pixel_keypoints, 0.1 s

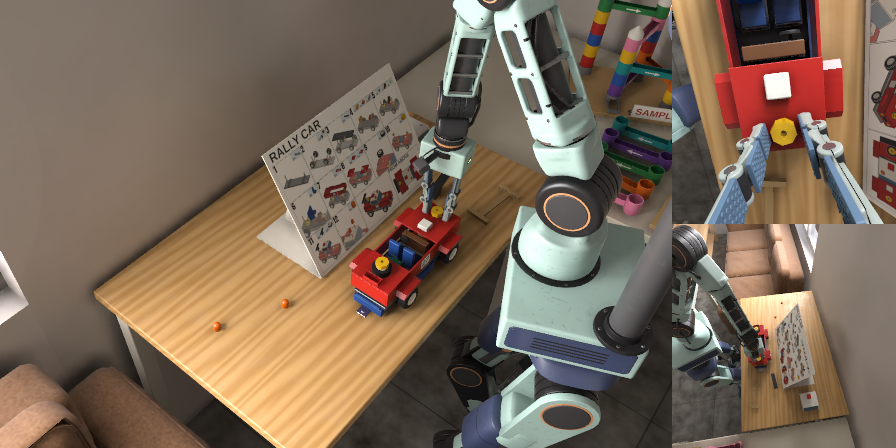R 218 -37 1455, -1 69 73, -86 -38 34, 34. Base. Camera 1138, 1 -69 -73

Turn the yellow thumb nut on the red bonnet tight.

R607410500609477503592468498
